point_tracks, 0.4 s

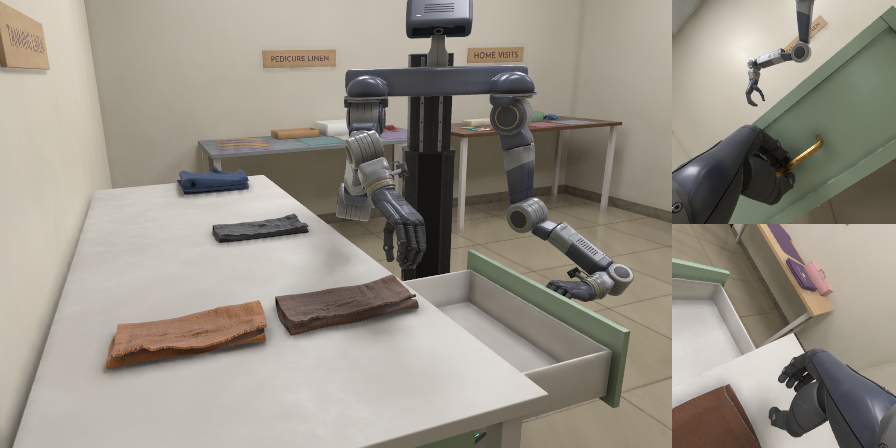R 131 69 1052, -9 98 18, 71 19 -68, 36, tips 15 21 124, 21 73 126, 4 72 125, -12 72 122, -28 75 109. L 536 235 1362, -65 76 -4, 68 60 41, 1, tips 16 -36 123, 22 -53 125, 5 -50 123, -12 -54 121, -28 -57 110. Base. Camera 1301, -3 -96 -28
0: (406.8, 198.5, 1.030)
1: (389.1, 254.3, 1.071)
2: (411.2, 260.8, 1.033)
3: (0.015, 0.021, 0.124)
4: (0.021, 0.073, 0.126)
5: (0.004, 0.072, 0.125)
6: (-0.012, 0.072, 0.122)
7: (-0.028, 0.075, 0.109)
10: (569.6, 278.1, 1.366)
11: (542.8, 315.5, 1.366)
12: (538.6, 311.2, 1.357)
13: (0.016, -0.036, 0.123)
14: (0.022, -0.053, 0.125)
15: (0.005, -0.050, 0.123)
16: (-0.012, -0.054, 0.121)
17: (-0.028, -0.057, 0.110)
base: (0.000, 0.000, 0.000)

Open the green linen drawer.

0: (407.0, 198.5, 1.030)
1: (389.3, 254.3, 1.070)
2: (411.3, 260.8, 1.033)
4: (0.021, 0.072, 0.126)
5: (0.004, 0.073, 0.125)
6: (-0.013, 0.072, 0.122)
10: (569.5, 278.1, 1.367)
11: (546.3, 319.2, 1.374)
12: (534.7, 307.5, 1.350)
13: (0.015, -0.020, 0.124)
14: (0.022, -0.073, 0.125)
15: (0.004, -0.074, 0.125)
16: (-0.012, -0.074, 0.122)
17: (-0.028, -0.075, 0.110)
